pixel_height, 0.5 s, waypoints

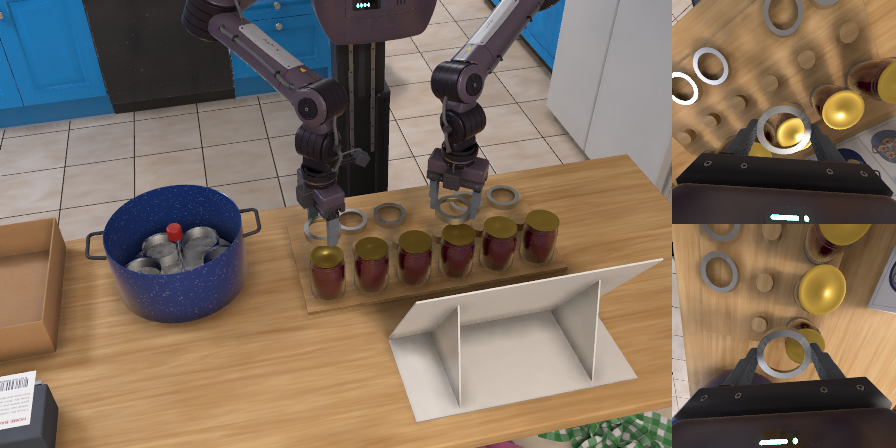R -53 964 1099, 0 100 1, 48 1 -88, 73. L 213 964 1155, 0 100 1, 91 1 -41, 72. Base. Camera 1115, -2 66 75, 100 3 0

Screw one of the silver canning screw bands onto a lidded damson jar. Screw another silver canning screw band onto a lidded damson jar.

R325243141499500500487 L458221141499500500487 B500500500
